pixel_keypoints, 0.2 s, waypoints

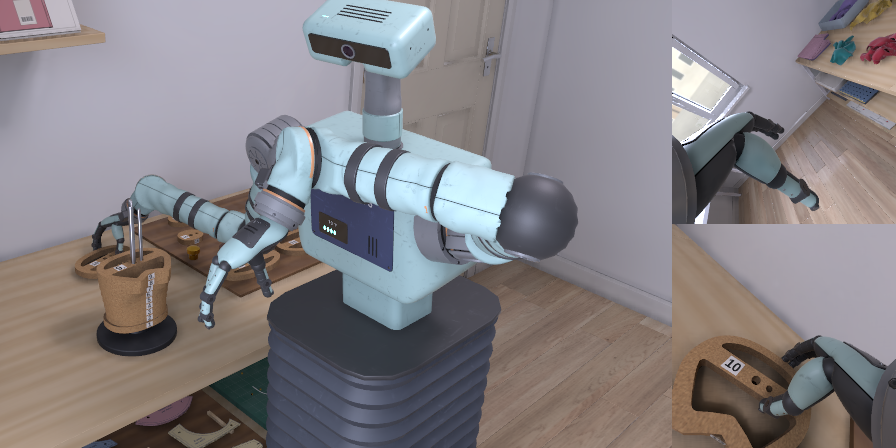R -546 68 1862, -20 96 21, -84 -28 46, 54, tips 13 8 105, 17 75 105, 3 73 105. L -123 99 977, -6 90 42, 70 -26 67, 81, tips 13 10 103, 18 -89 104, 3 -90 105. Base. Camera 1668, 6 -90 -42

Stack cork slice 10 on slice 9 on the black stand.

R279452493280530495263519491t501520497i500486499m500493499 L402487499433597499370637499 B501500500
